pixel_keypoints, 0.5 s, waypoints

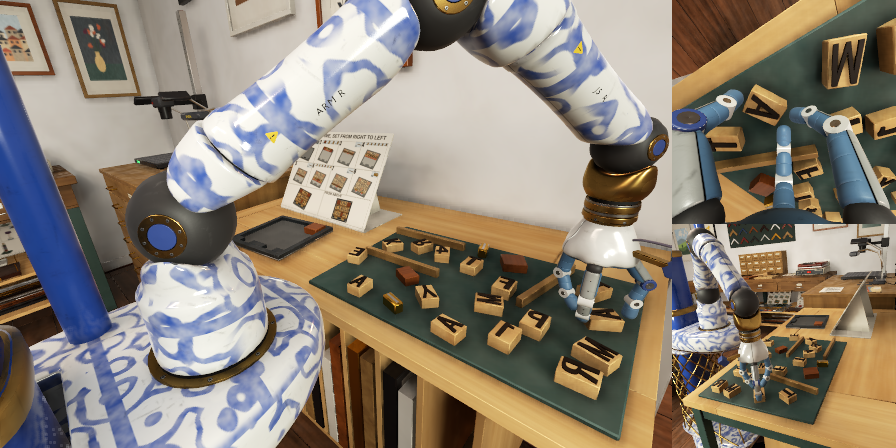R 390 131 502, 7 93 37, -97 -1 22, 44, tips 0 -58 147, 14 8 147, -13 7 147. Base. Camera 372, -7 -93 -36

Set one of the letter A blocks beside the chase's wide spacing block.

R763523504767628505724625502t500507500i498499500m502499500
